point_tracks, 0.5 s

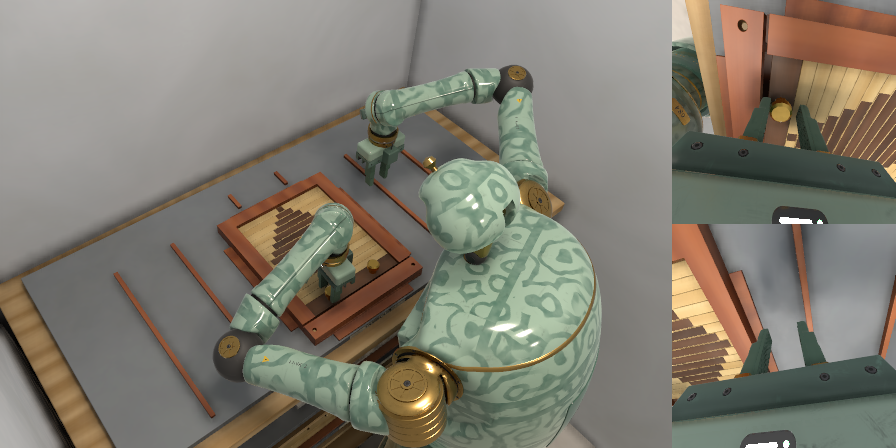R 99 -117 1478, -5 66 75, 78 -44 44, 35. L -14 140 1296, -4 65 76, -56 -64 53, 35. Base. Camera 1137, 5 -65 -76
0: (380.9, 138.0, 1.388)
1: (367.0, 180.0, 1.466)
2: (383.9, 170.8, 1.490)
10: (330.2, 253.9, 1.205)
11: (321.4, 279.6, 1.310)
12: (335.6, 297.4, 1.281)
base: (0.000, 0.000, 0.000)

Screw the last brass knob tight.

0: (380.9, 137.9, 1.388)
1: (367.1, 179.9, 1.466)
2: (383.9, 170.8, 1.490)
10: (322.0, 242.6, 1.142)
11: (306.8, 265.4, 1.254)
12: (334.4, 293.9, 1.211)
